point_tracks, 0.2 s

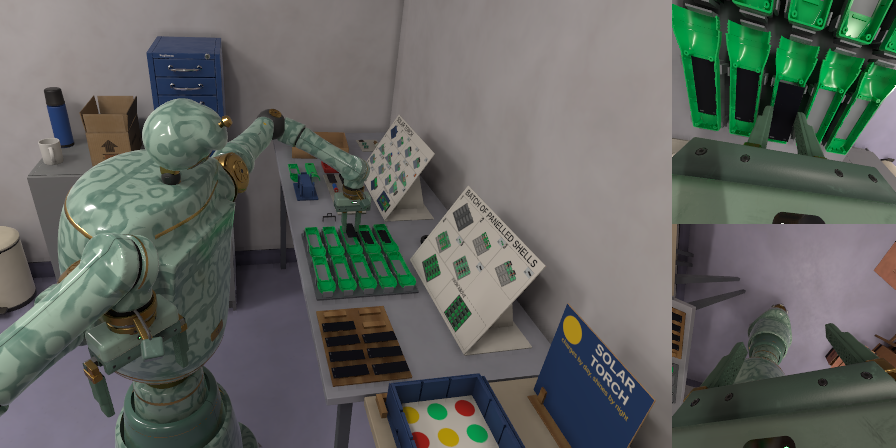R -278 230 719, -4 86 51, -64 37 -67, 110. L 47 12 1612, -5 86 51, -98 5 -19, 31. Base. Camera 895, 6 -86 -51
0: (131.3, 317.7, 0.657)
1: (182.9, 355.5, 0.762)
2: (102.7, 407.7, 0.675)
10: (351.9, 194.1, 1.552)
11: (341.8, 227.0, 1.608)
12: (356.9, 226.1, 1.617)
base: (0.000, 0.000, 0.000)

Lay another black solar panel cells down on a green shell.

0: (131.2, 317.9, 0.657)
1: (182.9, 355.7, 0.762)
2: (102.7, 407.9, 0.675)
10: (351.9, 194.5, 1.552)
11: (342.6, 227.3, 1.609)
12: (356.0, 226.5, 1.618)
